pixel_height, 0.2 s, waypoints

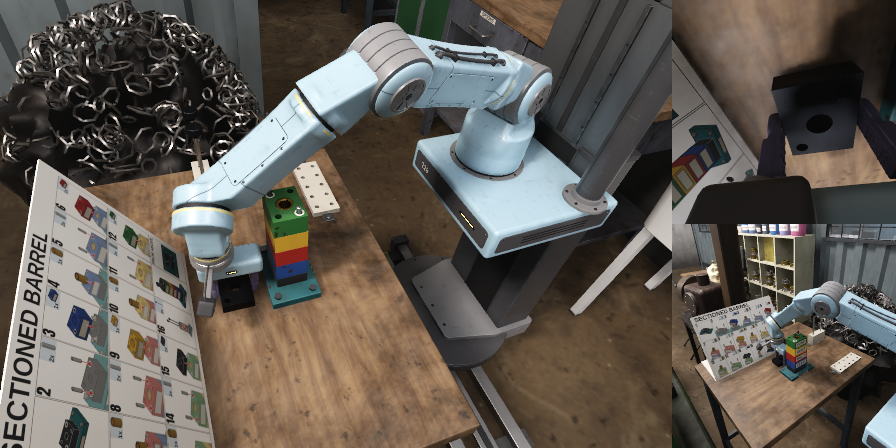R -164 648 455, -1 100 0, 95 1 30, 56. Base. Camera 667, 5 72 70, 100 -7 0

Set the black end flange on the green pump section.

R218289019500500500490 B500500500
